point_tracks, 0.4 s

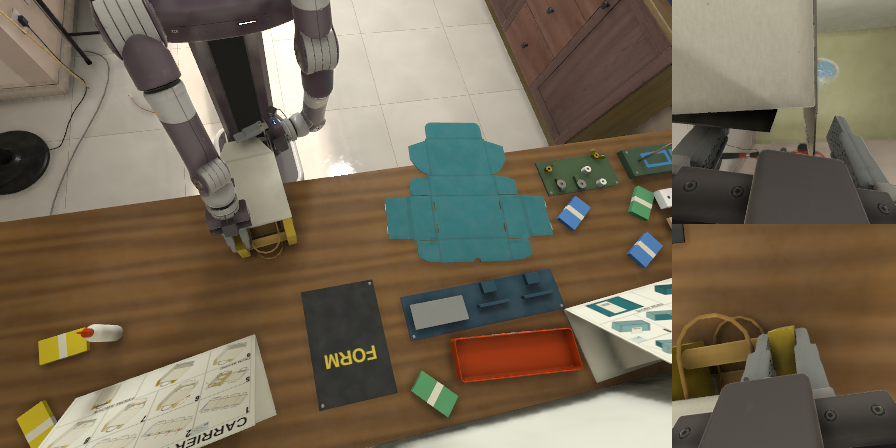R -246 51 844, 6 68 73, -95 26 -16, 24. L -261 -209 945, -85 48 -20, -9 -51 -86, 94. Base. Camera 907, 8 -32 -94
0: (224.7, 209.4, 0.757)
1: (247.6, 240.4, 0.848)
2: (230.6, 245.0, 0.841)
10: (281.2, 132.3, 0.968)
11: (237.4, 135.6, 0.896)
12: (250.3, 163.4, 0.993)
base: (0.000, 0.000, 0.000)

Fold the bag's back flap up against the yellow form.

0: (224.6, 209.4, 0.757)
1: (243.0, 241.6, 0.846)
2: (235.2, 243.7, 0.843)
10: (281.3, 134.1, 0.968)
11: (237.0, 136.7, 0.897)
12: (250.8, 165.9, 0.991)
